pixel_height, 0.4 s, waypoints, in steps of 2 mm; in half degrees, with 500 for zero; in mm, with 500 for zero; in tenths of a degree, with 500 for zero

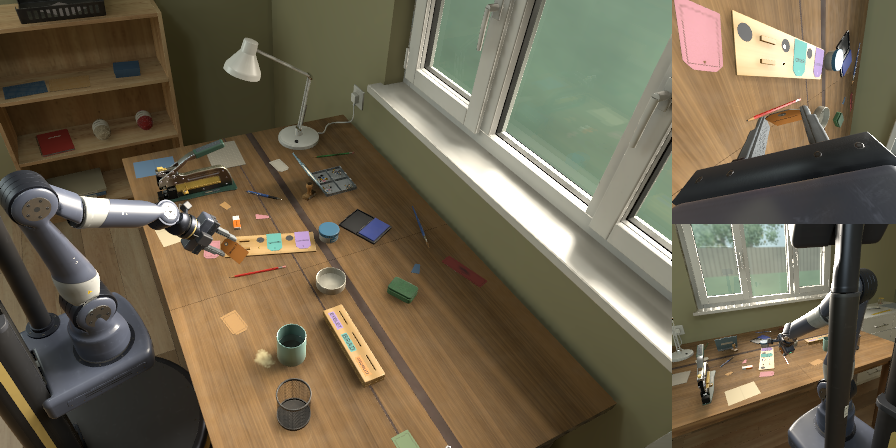R -266 1069 1097, 65 71 26, 58 -69 42, 47. Base. Camera 1929, 4 66 75, 100 -5 0

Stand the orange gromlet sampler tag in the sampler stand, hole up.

R262262446535540517490 B500500500
